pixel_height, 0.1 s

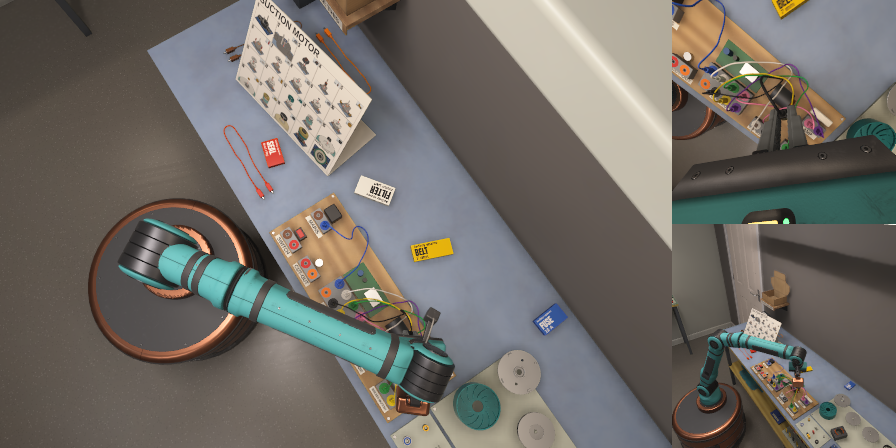R 158 1077 -6, 3 96 27, 100 0 -10, 11. Base. Camera 1268, -1 97 23, 100 1 0

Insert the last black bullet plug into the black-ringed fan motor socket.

R391349183520548493489
